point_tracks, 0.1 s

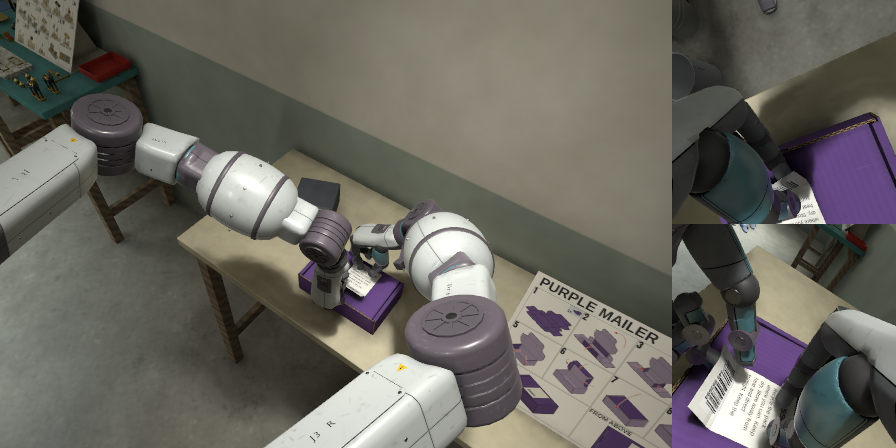R 75 107 1140, -7 68 73, -78 -49 38, 4, tips 21 39 153, 24 73 155, 9 54 91. L 14 139 1095, 36 3 93, 25 -97 -7, 3, tips 21 -42 153, 24 -76 154, 9 -55 83. Base. Camera 1809, 3 -66 -75
0: (371.1, 234.4, 1.052)
1: (368.9, 268.6, 1.136)
2: (361.1, 263.5, 1.145)
3: (0.021, 0.039, 0.153)
4: (0.024, 0.073, 0.155)
5: (0.009, 0.054, 0.091)
10: (321.0, 286.0, 0.983)
11: (341.8, 276.4, 1.094)
12: (339.4, 285.6, 1.096)
13: (0.021, -0.042, 0.153)
14: (0.024, -0.076, 0.154)
15: (0.009, -0.055, 0.083)
base: (0.000, 0.000, 0.000)

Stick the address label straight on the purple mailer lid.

0: (371.0, 235.9, 1.057)
1: (370.2, 270.6, 1.139)
2: (360.4, 264.3, 1.150)
3: (0.021, 0.038, 0.154)
4: (0.023, 0.084, 0.157)
5: (0.009, 0.054, 0.092)
10: (321.2, 285.8, 0.984)
11: (342.2, 275.6, 1.095)
12: (339.4, 286.1, 1.097)
13: (0.021, -0.041, 0.153)
14: (0.023, -0.080, 0.154)
15: (0.009, -0.053, 0.089)
